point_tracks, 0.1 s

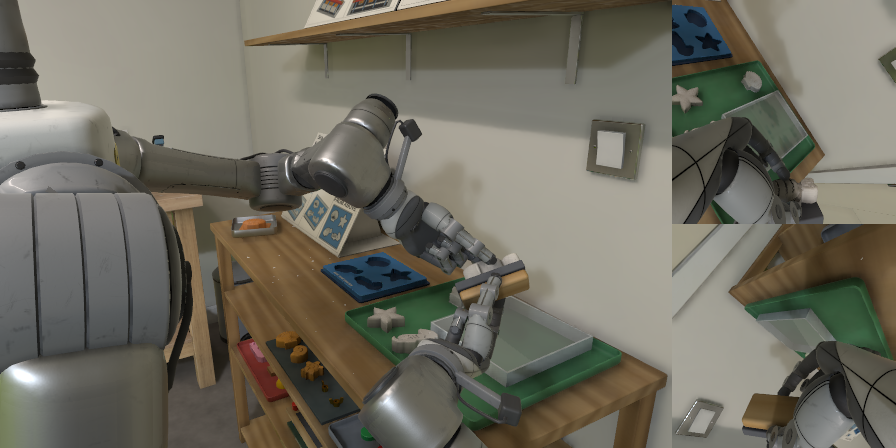R 206 89 641, 47 -78 42, 26 57 78, 19, tips 15 28 133, 20 77 136, 7 49 68, -11 46 61. L 202 49 671, 79 52 -34, -19 -32 -93, 15, tips 15 -28 133, 18 -71 135, 7 -48 68, -11 -47 60. Base. Camera 480, -4 -95 -31
0: (460.6, 376.0, 0.591)
1: (493.7, 284.8, 0.626)
2: (494.0, 298.6, 0.656)
3: (0.015, 0.028, 0.133)
4: (0.020, 0.077, 0.136)
5: (0.007, 0.049, 0.068)
6: (-0.011, 0.046, 0.061)
10: (409.8, 213.9, 0.712)
11: (485.0, 255.6, 0.655)
12: (482.7, 262.1, 0.687)
13: (0.015, -0.028, 0.133)
14: (0.018, -0.071, 0.135)
15: (0.007, -0.048, 0.068)
16: (-0.011, -0.047, 0.060)
base: (0.000, 0.000, 0.000)

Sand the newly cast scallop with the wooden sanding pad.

0: (459.6, 374.0, 0.592)
1: (492.7, 285.7, 0.633)
2: (492.9, 294.3, 0.651)
3: (0.023, 0.059, 0.122)
4: (0.021, 0.043, 0.124)
5: (0.007, 0.049, 0.069)
10: (385.8, 222.0, 0.715)
11: (458.4, 265.4, 0.665)
12: (457.8, 268.9, 0.684)
13: (0.013, -0.055, 0.124)
14: (0.022, -0.037, 0.120)
15: (0.007, -0.049, 0.068)
